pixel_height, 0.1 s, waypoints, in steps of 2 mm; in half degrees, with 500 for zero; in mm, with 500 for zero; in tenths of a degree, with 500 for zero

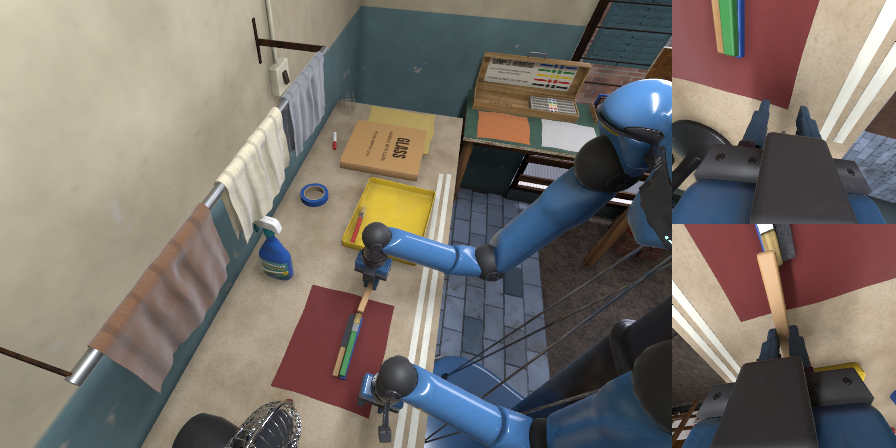R 98 928 580, 0 100 1, -92 0 39, 17. L 78 949 250, -17 99 4, 94 17 -28, 40. Base. Camera 1845, -1 75 66, 100 1 0

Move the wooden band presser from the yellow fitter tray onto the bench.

R357304459499496500483 L370402448 B500500500
